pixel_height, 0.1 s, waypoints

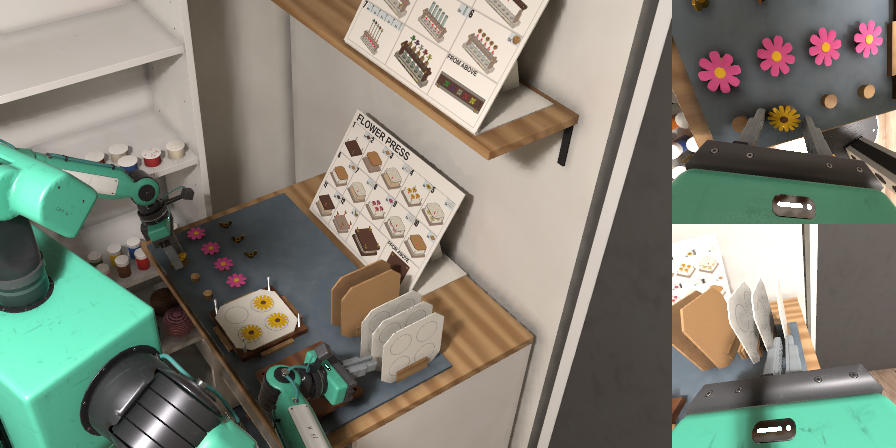R 69 1258 1070, 81 26 53, 55 0 -84, 6. L -382 1338 1474, 30 95 -8, 18 -14 -97, 55. Base. Camera 1366, 0 64 77, 100 0 0

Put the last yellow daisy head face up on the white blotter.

R367363108501500500513 L176256029500500500487 B500500500
